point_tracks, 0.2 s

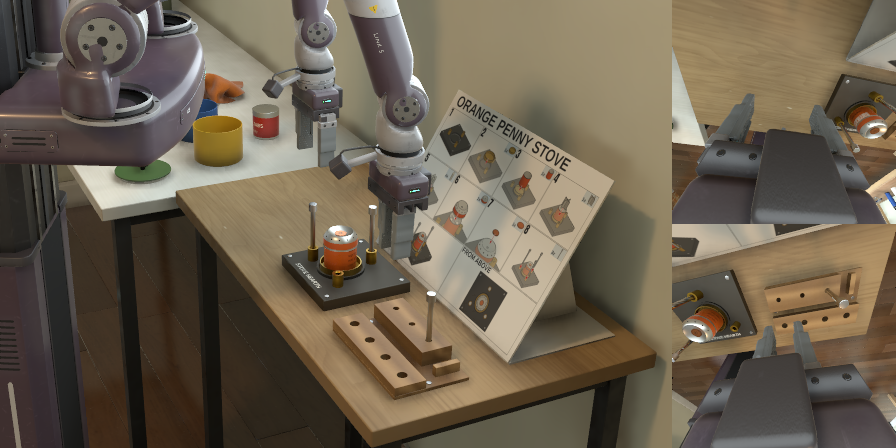R 86 30 1609, -3 89 45, 42 41 -81, 28. L -37 -130 1944, -1 90 44, 43 40 -81, 80. Base. Camera 877, 1 -90 -44
0: (397.8, 168.4, 1.556)
1: (386.0, 236.7, 1.629)
2: (401.1, 250.7, 1.590)
10: (314.2, 84.7, 1.891)
11: (326.2, 159.5, 1.903)
12: (302.8, 139.9, 1.984)
base: (0.000, 0.000, 0.000)

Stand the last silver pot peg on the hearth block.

0: (419.2, 185.3, 1.521)
1: (406.7, 254.8, 1.593)
2: (422.7, 269.3, 1.554)
10: (314.2, 84.7, 1.891)
11: (326.2, 159.5, 1.903)
12: (302.8, 139.8, 1.984)
